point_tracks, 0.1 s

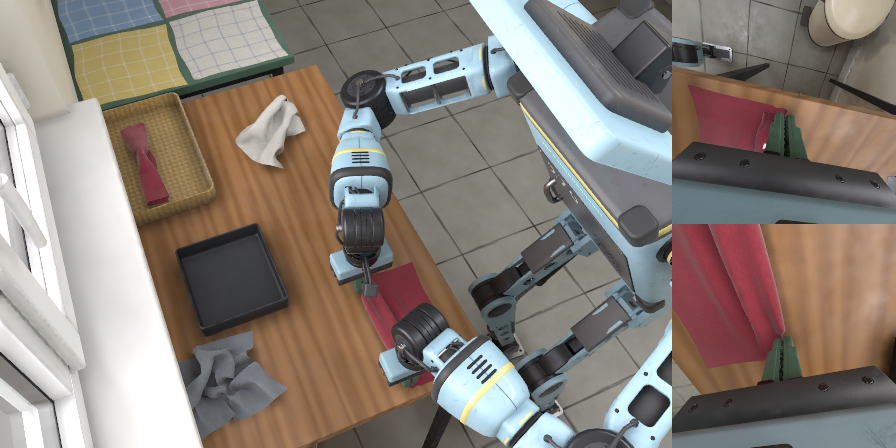R 49 124 1288, 1 57 82, -93 32 -21, 2. L 133 286 1179, 0 56 83, -92 32 -21, 3. Base. Camera 1148, 0 -56 -83
0: (360.7, 253.1, 1.189)
1: (364.1, 282.9, 1.290)
2: (354.1, 286.6, 1.286)
10: (413.9, 352.5, 1.079)
11: (401.7, 380.2, 1.176)
12: (412.9, 375.5, 1.181)
base: (0.000, 0.000, 0.000)

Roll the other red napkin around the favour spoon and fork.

0: (361.0, 253.3, 1.191)
1: (364.7, 282.9, 1.292)
2: (354.2, 286.7, 1.288)
10: (415.0, 352.7, 1.080)
11: (402.5, 380.6, 1.177)
12: (414.3, 375.7, 1.182)
